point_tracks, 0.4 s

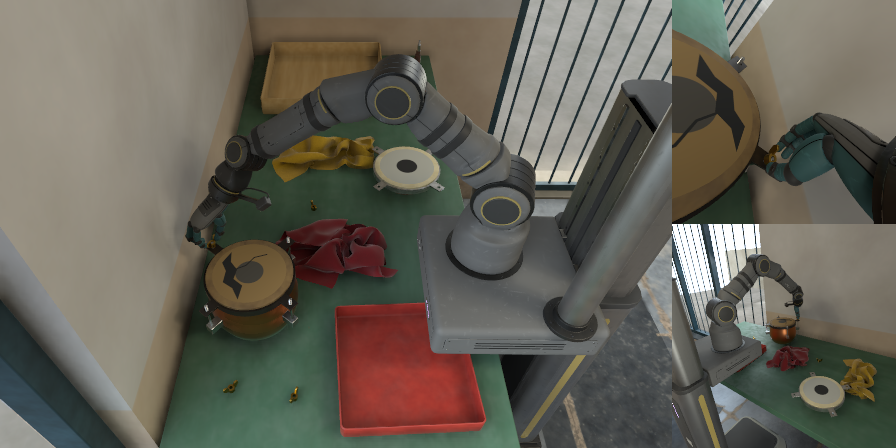R -262 32 1044, -8 59 80, -82 42 -39, 17, tips 13 24 104, 17 53 105, 3 53 105. Base. Camera 945, 0 -69 -73
0: (201.3, 202.6, 0.948)
1: (217.0, 234.7, 1.051)
2: (200.9, 242.4, 1.037)
3: (0.013, 0.024, 0.104)
4: (0.017, 0.053, 0.105)
5: (0.003, 0.053, 0.105)
base: (0.000, 0.000, 0.000)

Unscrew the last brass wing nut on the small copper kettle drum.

0: (199.0, 200.7, 0.958)
1: (219.0, 240.7, 1.048)
2: (202.4, 241.3, 1.047)
3: (0.012, 0.026, 0.104)
4: (0.018, 0.052, 0.105)
